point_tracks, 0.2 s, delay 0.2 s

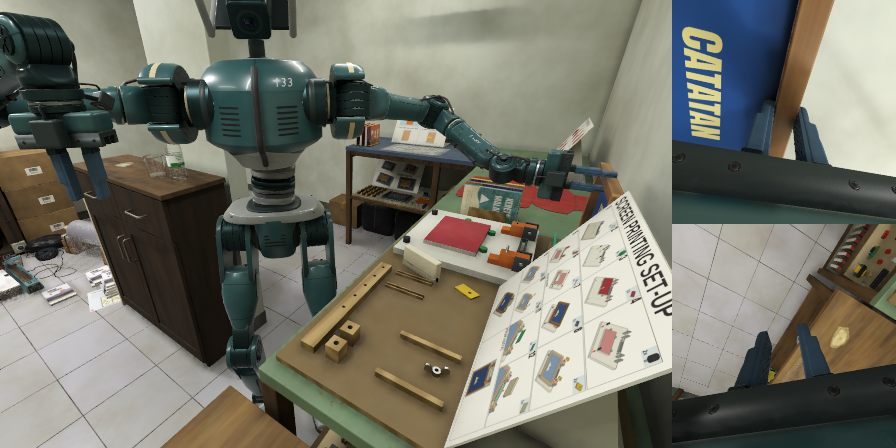R -398 -52 497, 1 91 41, 99 -6 11, 29. L 595 -93 678, 82 23 -52, -1 -91 -42, 22. Base. Camera 450, -1 -91 -42
0: (59.6, 111.8, 0.448)
1: (71.1, 191.6, 0.495)
2: (104.2, 190.0, 0.500)
10: (542.2, 172.6, 0.740)
11: (609.6, 171.3, 0.669)
12: (602.9, 189.6, 0.687)
base: (0.000, 0.000, 0.000)

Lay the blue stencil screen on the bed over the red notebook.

0: (59.2, 111.6, 0.448)
1: (70.8, 191.4, 0.495)
2: (103.9, 189.8, 0.500)
10: (549.1, 141.9, 0.712)
11: (617.1, 146.9, 0.649)
12: (612.4, 156.8, 0.659)
